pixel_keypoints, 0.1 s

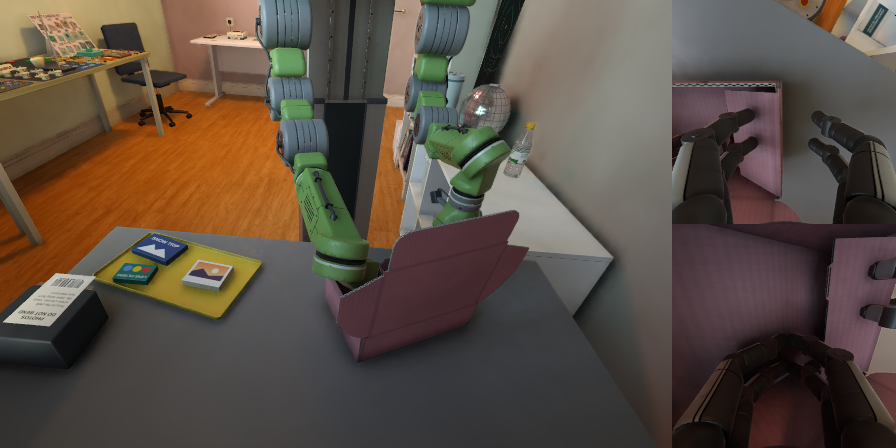R 148 186 669, 56 54 62, 76 -64 -12, 0, tips 19 -2 146, 18 10 146, -18 9 146, -18 -3 146. L 234 85 721, -6 82 57, 94 -15 32, 63, tips 18 38 147, 18 -41 147, -18 -39 146, -18 38 147. Base. Camera 541, 6 -82 -57

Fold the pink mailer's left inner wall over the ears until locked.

R543604510567644511577633510t500499501i500494498m500495497r500496501 L621493515619558507592567510t500495500i500505500m500505500r500495500 B500500500
